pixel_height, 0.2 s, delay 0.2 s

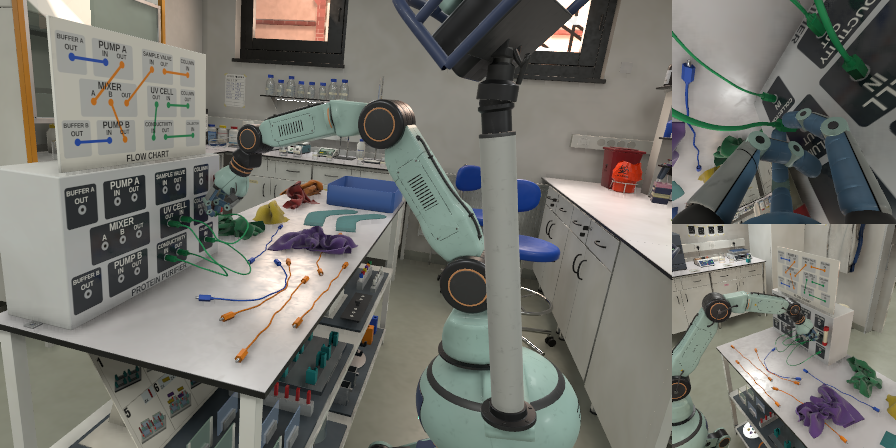R -311 303 1179, -48 85 24, -84 -52 17, 18, tips 0 29 102, 11 0 142, -12 0 142. Base. Camera 455, 2 25 97, 100 -8 0

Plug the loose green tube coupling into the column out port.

R212211153498501494496t500499500i480496488m519498489 B500500500
